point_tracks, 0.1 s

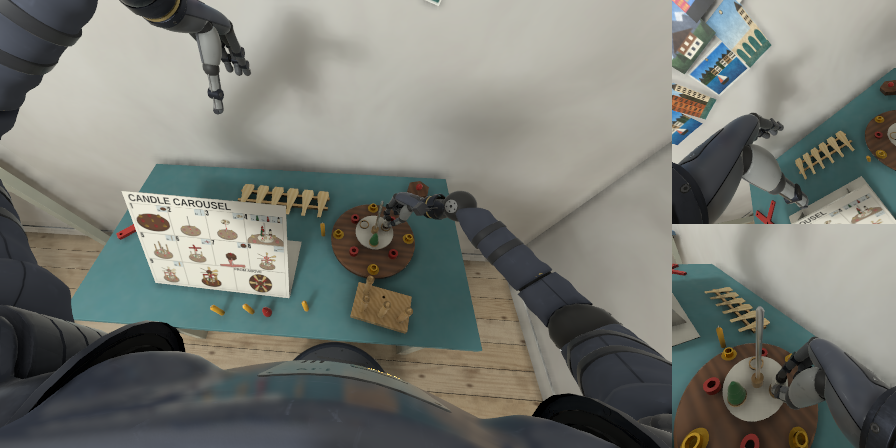R 162 -14 767, -40 58 71, -37 -81 45, 4, tips 16 32 125, 16 59 126, 7 44 69, -9 41 61, -21 40 56. L -180 -238 429, 0 53 85, -15 84 -52, 96, tips 15 12 123, 21 -106 124, 4 -106 125, -13 -107 122, -28 -104 102. Base. Camera 753, 0 -53 -85
0: (412.0, 192.8, 0.681)
1: (389.6, 221.8, 0.761)
2: (386.0, 215.4, 0.772)
3: (0.016, 0.032, 0.125)
4: (0.016, 0.059, 0.126)
5: (0.007, 0.044, 0.069)
6: (-0.009, 0.041, 0.061)
7: (-0.021, 0.040, 0.056)
10: (197.7, -6.6, 0.327)
11: (216.7, 104.7, 0.399)
12: (242.1, 67.6, 0.459)
13: (0.015, 0.012, 0.123)
14: (0.021, -0.106, 0.124)
15: (0.004, -0.106, 0.125)
16: (-0.013, -0.107, 0.122)
17: (-0.028, -0.104, 0.102)
base: (0.000, 0.000, 0.000)

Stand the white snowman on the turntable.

0: (412.1, 192.8, 0.682)
1: (389.3, 221.2, 0.763)
2: (386.3, 216.0, 0.772)
3: (0.016, 0.038, 0.124)
4: (0.017, 0.054, 0.125)
6: (-0.010, 0.041, 0.061)
10: (197.6, -6.6, 0.327)
11: (216.7, 104.7, 0.399)
12: (242.0, 67.6, 0.459)
